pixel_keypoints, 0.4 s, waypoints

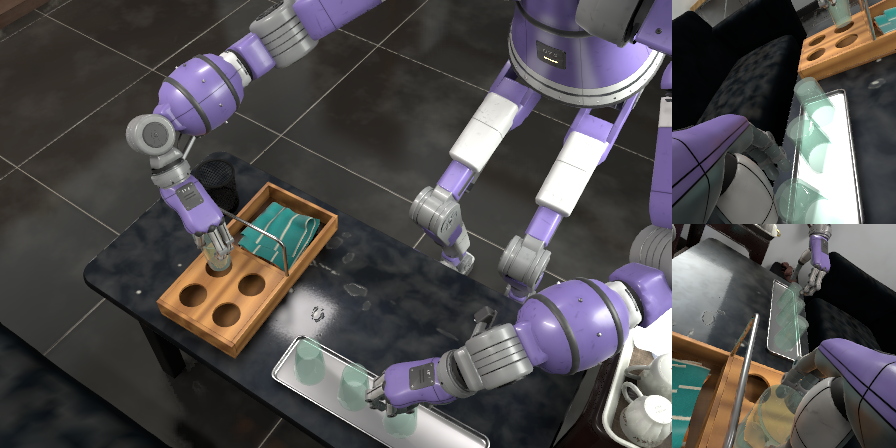R -224 29 1146, 0 62 79, 64 60 -47, 48, tips 15 16 124, 24 79 125, 6 77 125, -10 43 56. L 108 277 992, 0 62 79, 100 4 -2, 57, tips 15 -11 125, 24 -82 125, 6 -83 125, -10 -40 66. Base. Camera 1485, 0 -62 -79

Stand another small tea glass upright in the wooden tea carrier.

R369480529372529523388555530t501518497i499491499m500493499r500500500 L574721519592770517541767517t500500500i500500500r500500500 B500500500
